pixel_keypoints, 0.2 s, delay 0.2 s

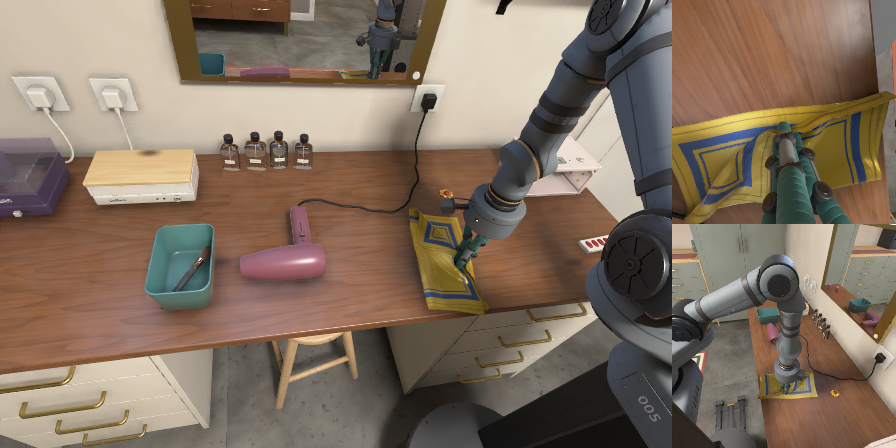R 291 84 814, -11 65 75, 54 67 -51, 4. Base. Camera 645, 11 -66 -74

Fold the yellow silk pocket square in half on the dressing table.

R643504495620550494624558498 B500500500
